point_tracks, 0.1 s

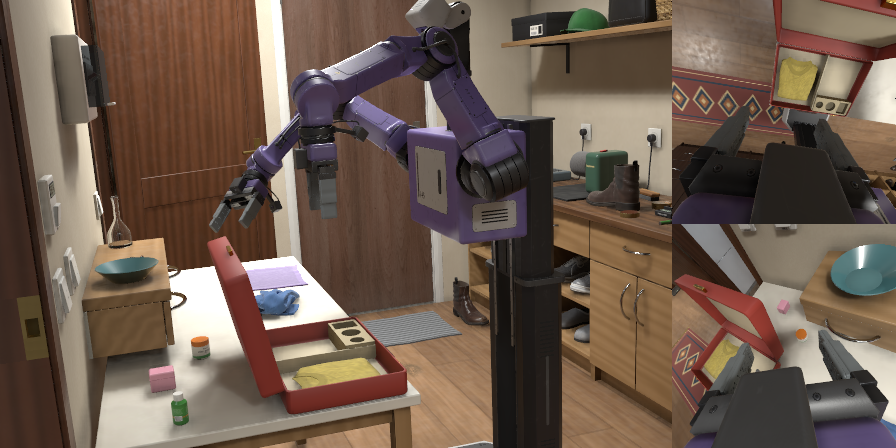R -257 -2 1731, -35 74 -57, -79 10 61, 94. L -25 -31 1344, 7 98 20, -24 -18 95, 94. Base. Camera 619, -7 -98 -20
0: (249.5, 187.0, 1.799)
1: (245.7, 219.8, 1.696)
2: (213.0, 224.7, 1.765)
10: (317.1, 143.0, 1.321)
11: (315.2, 202.1, 1.399)
12: (328.7, 211.5, 1.290)
base: (0.000, 0.000, 0.000)

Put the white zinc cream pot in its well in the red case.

0: (251.3, 195.4, 1.832)
1: (252.1, 235.4, 1.746)
2: (220.2, 237.1, 1.817)
10: (317.1, 142.9, 1.321)
11: (315.2, 202.0, 1.399)
12: (328.7, 211.3, 1.290)
